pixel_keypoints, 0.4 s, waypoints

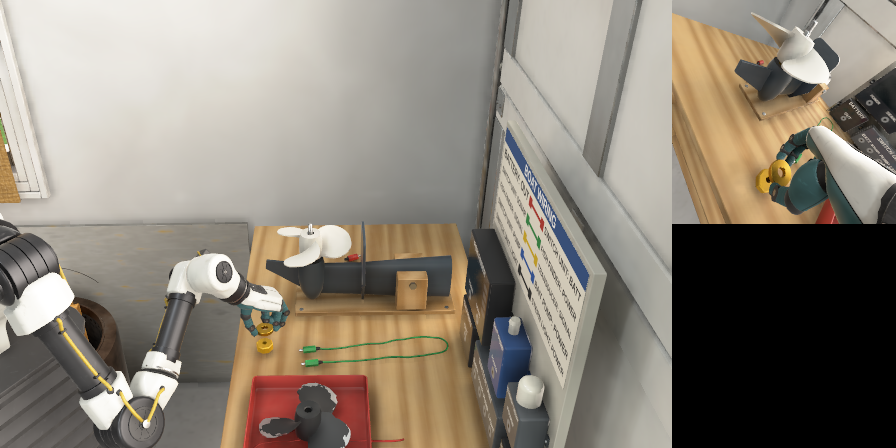R -156 225 1511, 2 84 54, 87 -28 41, 30, tips 15 24 124, 24 69 125, 6 70 125, -10 42 56, -22 41 51. Base. Camera 1872, -1 -85 -53

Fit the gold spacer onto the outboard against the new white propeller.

R420525473425595482439584477t502524493i498489497m500489496r500501499l500500500 B500500500
